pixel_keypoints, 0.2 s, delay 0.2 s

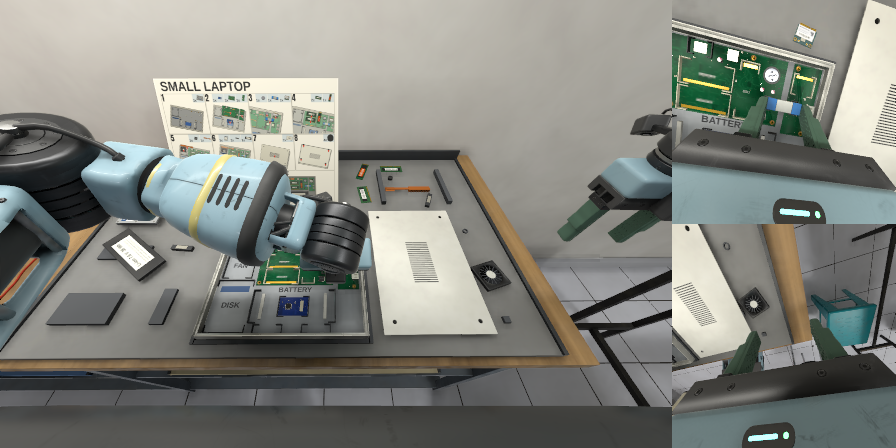R 404 13 367, 1 65 76, 100 2 -3, 70. L -1 81 481, 0 30 95, 100 0 1, 45. Base. Head 0 50. Camera 473, 0 -64 -77

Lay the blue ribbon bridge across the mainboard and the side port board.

R840417500 L497543500511558500483558500 B500500500
